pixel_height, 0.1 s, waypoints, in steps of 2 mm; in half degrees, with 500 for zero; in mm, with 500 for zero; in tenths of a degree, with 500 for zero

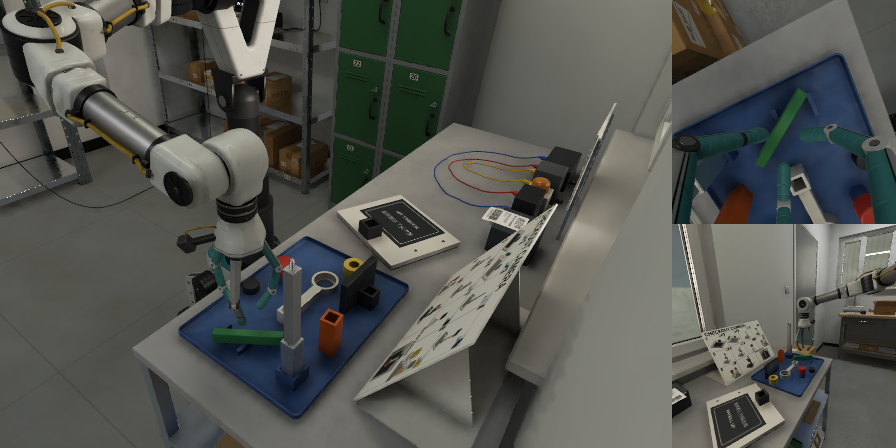R -129 569 552, 0 100 0, 2 0 100, 39, tips 0 -26 200, 23 13 200, -23 13 200. Base. Camera 1407, 3 56 82, 100 -6 0

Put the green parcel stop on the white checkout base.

R245315409500500500499t500500500i500500500m500500500 B500500500
